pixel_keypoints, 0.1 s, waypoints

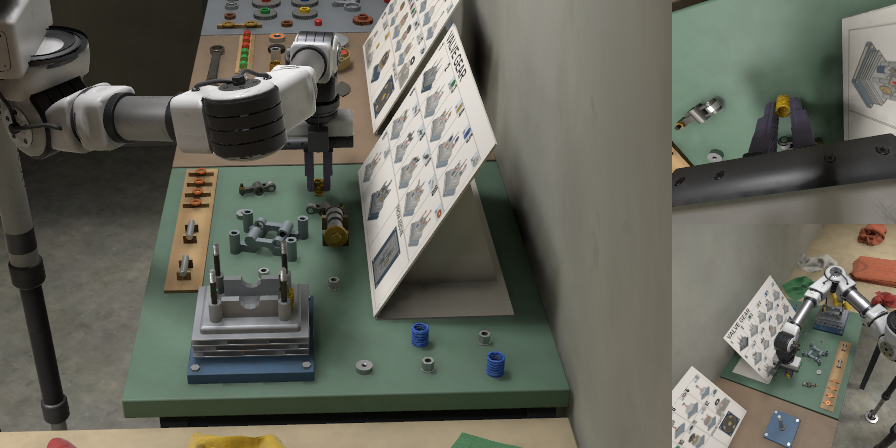R -28 -67 1803, 1 86 51, 100 -2 2, 15. Base. Camera 890, -1 -86 -51

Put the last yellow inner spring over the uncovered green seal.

R478330495472431495485430495 B500500500
